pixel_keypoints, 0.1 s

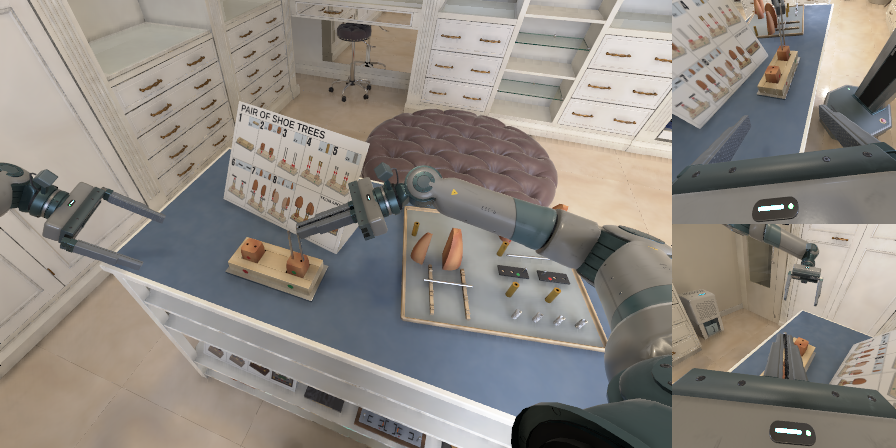R -69 12 672, -93 33 16, -13 -71 69, 5. L -426 35 722, 79 42 46, 2 72 -69, 128. Base. Head -19 46. Camera 679, 0 -69 -72

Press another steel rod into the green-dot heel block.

R520479500467511503466503497 L252488499299561500324487500 B500500500
